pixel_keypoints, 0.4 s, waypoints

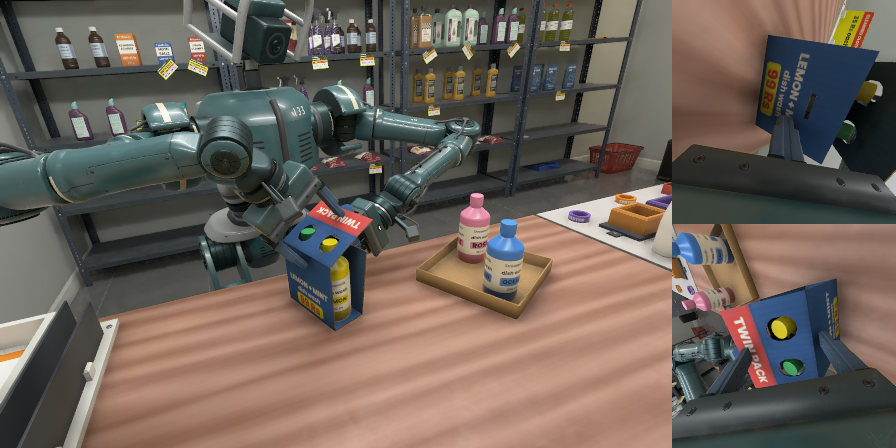R -28 19 579, 52 55 66, -58 79 -20, 94. L -3 70 669, -67 66 -34, -38 -70 -60, 0. Base. Camera 393, -6 -91 -41

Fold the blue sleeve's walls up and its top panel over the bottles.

R438447502500482501461555499 L536492495494549495498559495 B500500500
